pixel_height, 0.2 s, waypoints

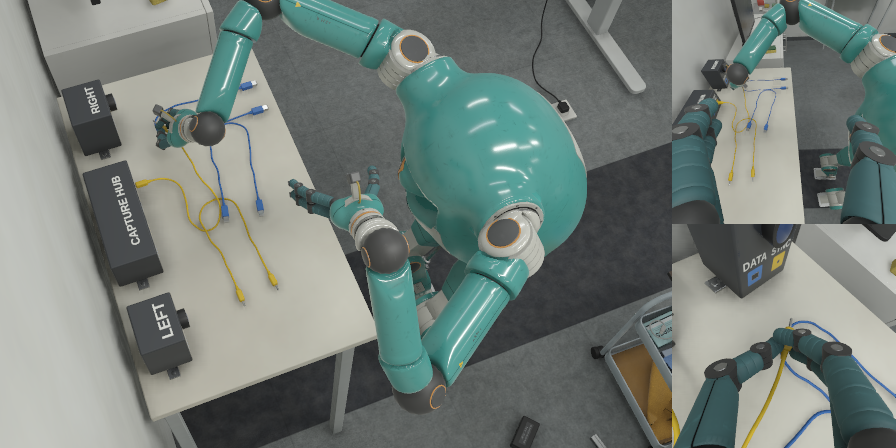R -347 1553 1089, -54 69 48, 41 -29 87, 0, tips 0 -9 144, 12 -2 142, -12 13 147. L 38 1238 760, -33 47 82, 94 7 33, 126, tips 0 75 145, 12 -74 147, -12 -74 147. Base. Camera 1621, 3 88 48, 100 -3 0

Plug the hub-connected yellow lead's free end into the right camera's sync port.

R152113073505451498501t500511495i500497498m500482491 L333180383 B499500500
